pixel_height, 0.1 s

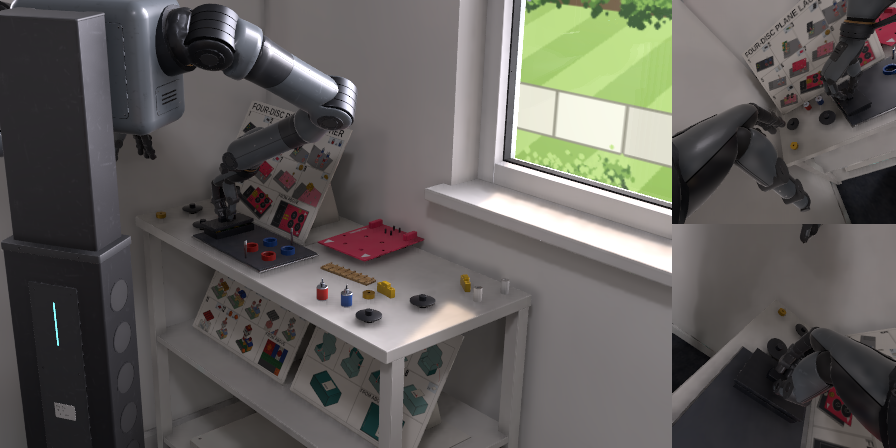R -266 791 2241, -1 100 -2, -65 0 76, 8, tips 17 34 123, 25 58 125, 6 58 125, -14 43 56. L -494 655 2254, 0 100 -1, -63 0 -77, 96, tips 17 13 122, 29 -106 123, 6 -107 125, -18 -107 121. Base. Camera 849, 0 34 94, 100 0 0

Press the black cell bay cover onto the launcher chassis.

R225215053500500500492t503524491i499486495m500490495r500500500 L130158194t500500500i500500500m500500500r500500500 B500500500
